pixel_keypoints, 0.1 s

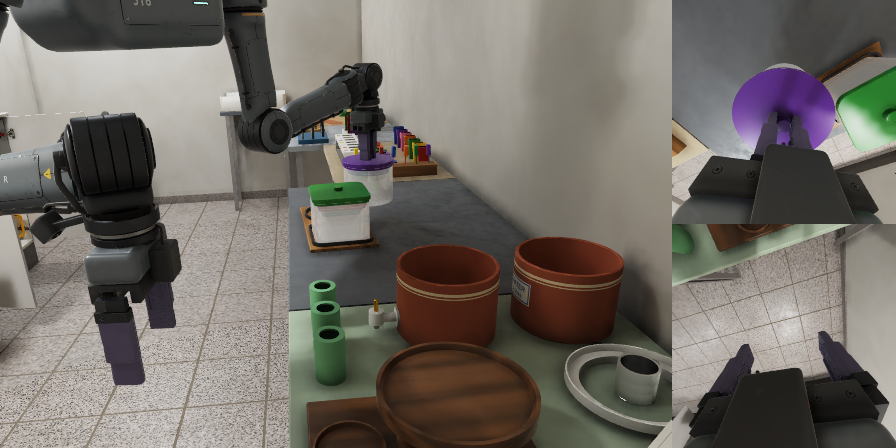R -205 128 557, 4 94 34, 0 34 -94, 94. L 88 -191 1421, 4 94 34, -58 30 -76, 21. Base. Camera 488, -4 -94 -34

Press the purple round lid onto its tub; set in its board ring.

R293522500 L516333506514400507520397504 B500500500
